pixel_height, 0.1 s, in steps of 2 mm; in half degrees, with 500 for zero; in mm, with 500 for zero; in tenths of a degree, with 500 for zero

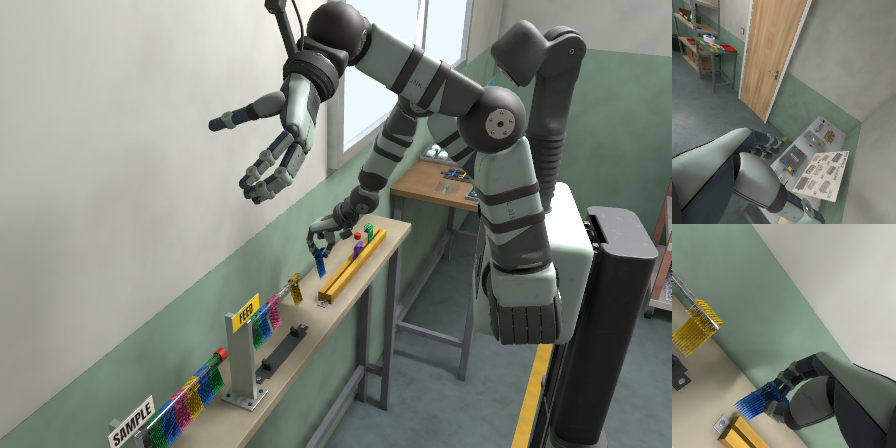R -32 749 1231, -6 100 5, -89 -8 44, 14, tips 13 25 104, 20 52 105, 5 52 105, -8 36 47. L -108 226 573, -86 43 -29, -45 -36 81, 81, tips 13 10 103, 18 -89 104, 3 -89 105, -11 -90 102. Base. Camera 1774, 0 48 88, 100 -1 0

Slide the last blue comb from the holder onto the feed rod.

R309261513498503495487t501510497i499495498m500496498r500500500 L232152774500500500500 B500500500
